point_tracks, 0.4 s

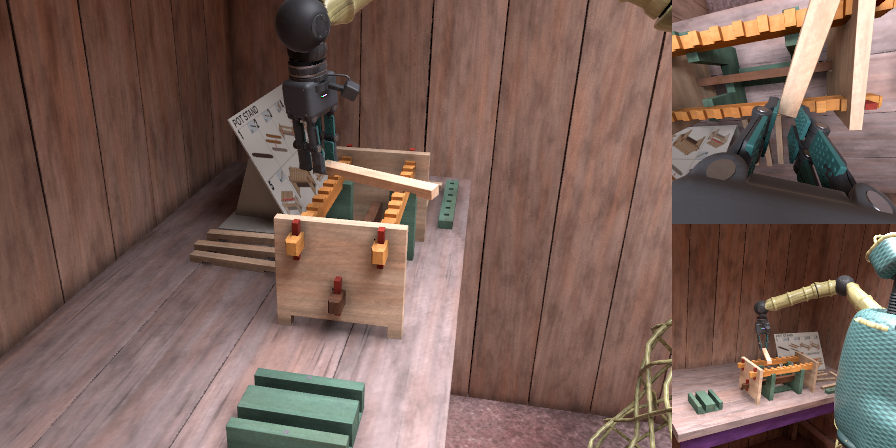R -31 -115 1132, 9 86 51, -59 46 -67, 23. Base. Camera 621, 0 -92 -40
0: (309.5, 90.9, 1.071)
1: (324.5, 152.3, 1.146)
2: (309.6, 161.8, 1.117)
base: (0.000, 0.000, 0.000)

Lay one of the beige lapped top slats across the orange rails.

0: (269.3, 105.3, 1.033)
1: (279.4, 168.5, 1.107)
2: (274.7, 174.1, 1.092)
